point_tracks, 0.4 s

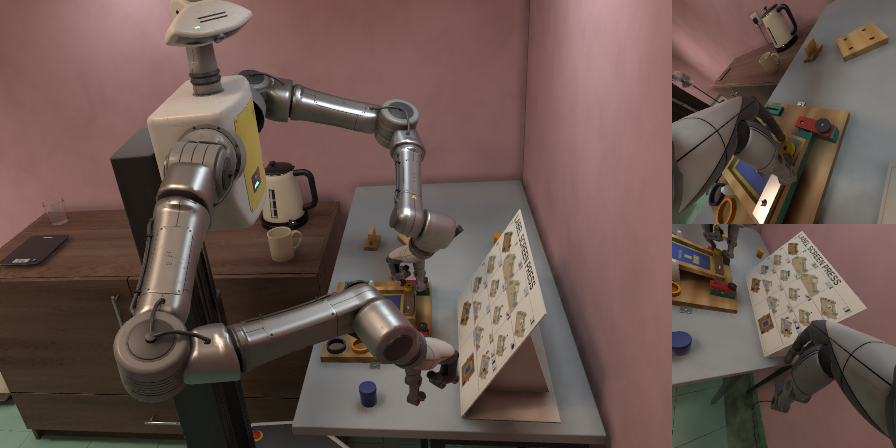R 170 304 1070, 11 89 45, 75 -37 54, 17, tips 16 27 122, 17 75 123, 7 47 80, -11 43 71. L 186 158 1504, 12 88 45, 68 26 -68, 11, tips 17 -32 122, 18 -70 123, 7 -48 68, -11 -46 60. Base. Camera 922, -11 -89 -45
0: (426.5, 337.7, 1.016)
1: (422.1, 396.1, 1.060)
2: (435.8, 385.4, 1.080)
3: (0.016, 0.027, 0.122)
4: (0.017, 0.075, 0.123)
5: (0.007, 0.047, 0.080)
6: (-0.011, 0.043, 0.071)
10: (405.1, 244.2, 1.449)
11: (412.9, 287.2, 1.493)
12: (403.4, 283.1, 1.514)
13: (0.017, -0.032, 0.122)
14: (0.018, -0.070, 0.123)
15: (0.007, -0.048, 0.068)
16: (-0.011, -0.046, 0.060)
base: (0.000, 0.000, 0.000)

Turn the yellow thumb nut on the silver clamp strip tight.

0: (426.6, 337.6, 1.016)
1: (422.2, 396.0, 1.060)
2: (435.9, 385.4, 1.080)
3: (0.016, 0.028, 0.122)
10: (405.4, 243.8, 1.450)
11: (415.2, 283.6, 1.505)
12: (401.4, 285.9, 1.503)
13: (0.015, -0.028, 0.122)
14: (0.017, -0.073, 0.124)
15: (0.007, -0.047, 0.075)
16: (-0.011, -0.045, 0.067)
